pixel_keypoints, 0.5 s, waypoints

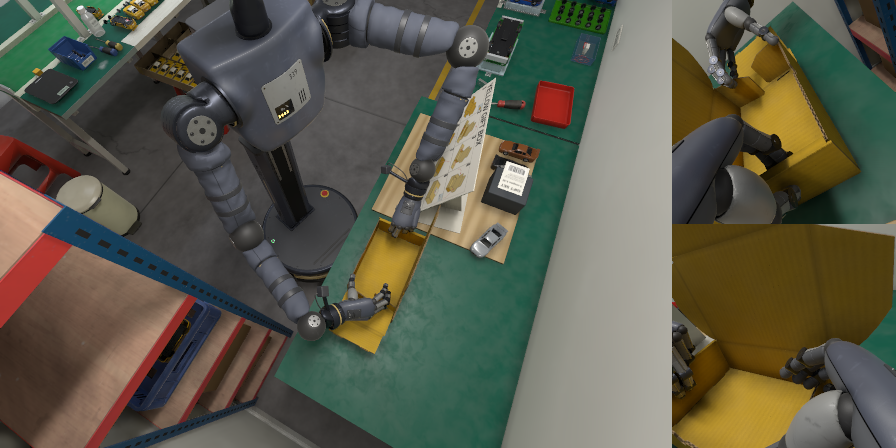R 100 180 938, 33 -45 83, 94 19 -27, 86, tips 26 -8 124, 21 92 127, 4 95 125, -10 94 121, -29 93 108. L 199 16 1042, 3 47 88, 40 -81 42, 3, tips 17 -40 122, 25 -58 125, 9 -59 124, -10 -43 56, -22 -42 51. Base. Camera 1815, -6 -41 -91

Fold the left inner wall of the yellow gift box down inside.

R524630506520584504550595507t489514502i500500500m500500500r497499500l502501500 L566478506560502504559507508t503477489i495516494m496516492r500500500l501501501 B500500500
